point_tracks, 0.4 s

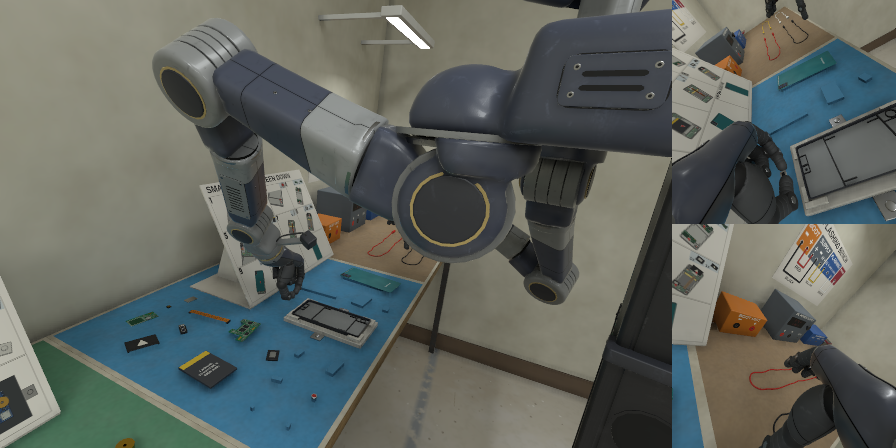R 189 27 1082, -23 80 55, -26 -60 76, 96, tips 15 -12 123, 21 106 124, 4 106 125, -13 107 122, -28 104 102. L -96 165 812, 5 96 27, -32 27 -91, 1, tips 18 -34 107, 18 -56 108, 6 -44 65, -10 -42 58, -21 -41 53. Base. Camera 434, 8 -96 -28
0: (411.6, 198.4, 1.016)
1: (405.7, 244.2, 1.038)
2: (390.4, 220.5, 1.126)
3: (0.015, -0.012, 0.123)
4: (0.021, 0.106, 0.124)
5: (0.004, 0.106, 0.125)
6: (-0.013, 0.107, 0.122)
7: (-0.028, 0.104, 0.102)
10: (288.1, 245.7, 0.780)
11: (290.5, 298.0, 0.803)
12: (294.5, 293.6, 0.822)
13: (0.018, -0.034, 0.107)
14: (0.018, -0.056, 0.108)
15: (0.006, -0.044, 0.065)
16: (-0.010, -0.042, 0.058)
17: (-0.021, -0.041, 0.053)
base: (0.000, 0.000, 0.000)

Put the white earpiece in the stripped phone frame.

0: (411.5, 198.5, 1.016)
1: (405.6, 244.3, 1.038)
2: (390.3, 220.6, 1.126)
10: (297.1, 252.3, 0.807)
11: (303.1, 304.1, 0.819)
12: (307.5, 300.5, 0.837)
13: (0.019, -0.038, 0.105)
14: (0.019, -0.052, 0.106)
15: (0.006, -0.044, 0.066)
16: (-0.010, -0.043, 0.058)
